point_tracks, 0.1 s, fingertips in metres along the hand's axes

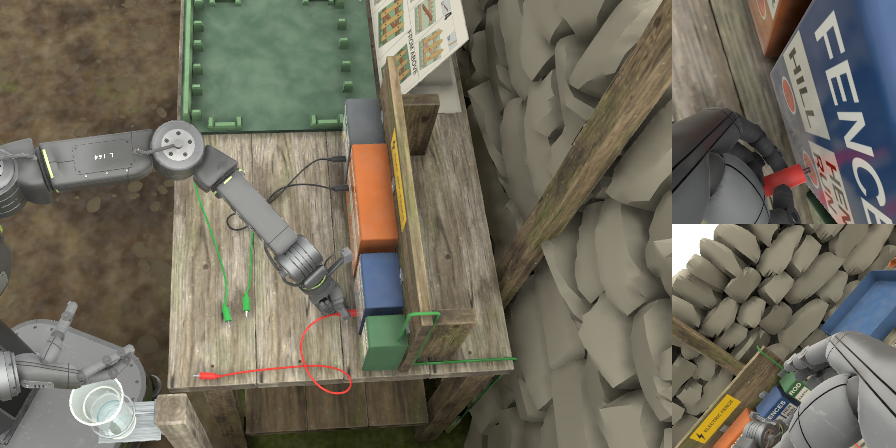R -329 148 1011, 52 -67 53, 79 61 0, 81, tips 13 -10 103, 18 89 104, 3 90 105, -11 90 102, -24 88 86. L 29 188 1459, 55 82 17, 10 13 -99, 0, tips 12 -32 89, 16 -52 92, 5 -38 52, -8 -37 46, -19 -35 43. Base. Camera 1436, 6 -46 -89
0: (34.0, 398.1, 0.948)
1: (69.6, 307.2, 1.012)
2: (126.7, 351.7, 1.011)
3 thumb: (0.013, -0.010, 0.103)
4 index: (0.018, 0.089, 0.104)
5 middle: (0.003, 0.090, 0.105)
6 ring: (-0.011, 0.090, 0.102)
7 little: (-0.024, 0.088, 0.086)
10: (316.3, 268.3, 1.440)
11: (350.1, 318.1, 1.449)
12: (348.9, 315.5, 1.469)
13 thumb: (0.012, -0.032, 0.089)
14 index: (0.016, -0.052, 0.092)
15 middle: (0.005, -0.038, 0.052)
16 ring: (-0.008, -0.037, 0.046)
17 little: (-0.019, -0.035, 0.043)
base: (0.000, 0.000, 0.000)

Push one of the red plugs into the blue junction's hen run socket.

0: (34.3, 398.2, 0.948)
1: (69.8, 307.2, 1.012)
2: (126.9, 351.8, 1.011)
10: (320.5, 268.2, 1.440)
11: (354.4, 317.9, 1.450)
12: (353.2, 315.3, 1.470)
13 thumb: (0.019, -0.055, 0.072)
14 index: (0.021, -0.026, 0.071)
15 middle: (0.005, -0.038, 0.053)
16 ring: (-0.008, -0.037, 0.047)
17 little: (-0.018, -0.035, 0.043)
